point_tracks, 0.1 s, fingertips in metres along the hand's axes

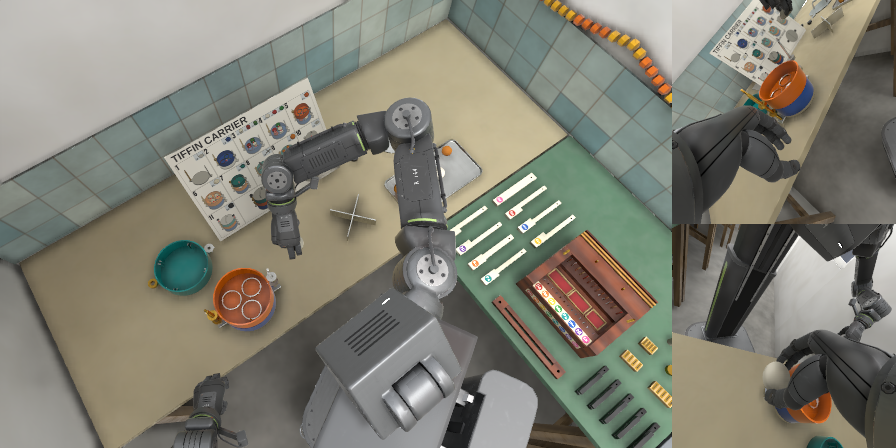R -100 45 1097, 1 37 93, 12 92 -37, 35, tips 13 14 104, 20 62 105, 5 62 106, -9 36 47, -18 35 43. L -253 388 1025, 0 37 93, 11 92 -37, 24, tips 13 -21 104, 18 -58 105, 3 -58 105, -10 -58 102, -23 -59 92. Base. Camera 2026, 0 -37 -93
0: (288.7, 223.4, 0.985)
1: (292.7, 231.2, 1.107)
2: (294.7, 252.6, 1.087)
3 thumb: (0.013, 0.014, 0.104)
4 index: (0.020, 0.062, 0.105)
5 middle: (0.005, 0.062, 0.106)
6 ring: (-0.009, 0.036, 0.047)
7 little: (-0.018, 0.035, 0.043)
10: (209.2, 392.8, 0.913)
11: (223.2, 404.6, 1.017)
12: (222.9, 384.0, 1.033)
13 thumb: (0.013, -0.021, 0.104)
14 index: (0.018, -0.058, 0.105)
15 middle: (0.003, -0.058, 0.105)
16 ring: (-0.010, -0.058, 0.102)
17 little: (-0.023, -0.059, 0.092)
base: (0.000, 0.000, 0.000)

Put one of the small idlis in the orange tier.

0: (271.1, 233.0, 0.969)
1: (275.1, 243.2, 1.088)
2: (280.0, 258.4, 1.073)
3 thumb: (0.014, 0.023, 0.103)
4 index: (0.019, 0.058, 0.104)
5 middle: (0.005, 0.059, 0.105)
10: (209.2, 392.9, 0.913)
11: (223.2, 404.6, 1.016)
12: (222.9, 384.0, 1.033)
13 thumb: (0.013, -0.021, 0.105)
14 index: (0.018, -0.057, 0.105)
17 little: (-0.023, -0.060, 0.092)
base: (0.000, 0.000, 0.001)
